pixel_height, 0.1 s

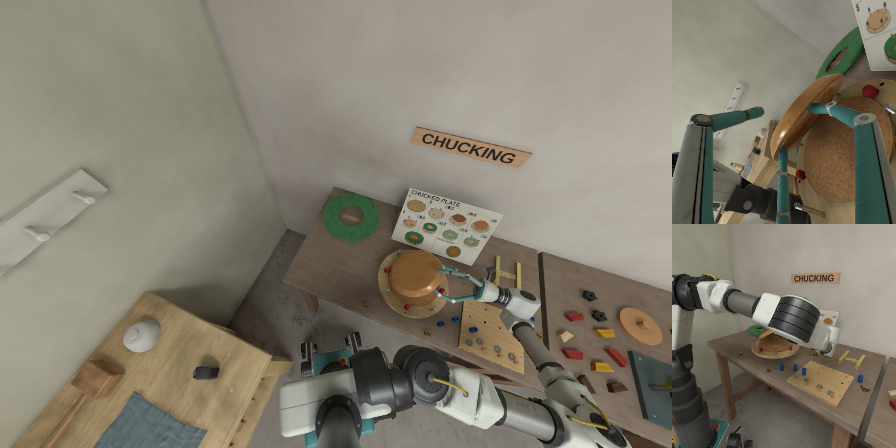R 375 827 285, -93 5 36, 5 100 -2, 78, tips 0 -41 200, 43 22 200, -41 22 200. Base. Head -10 58. Camera 1005, -1 85 53, 100 1 0

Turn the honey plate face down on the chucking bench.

R435275169490503477491i492496500m505498500 B500500500 E500500
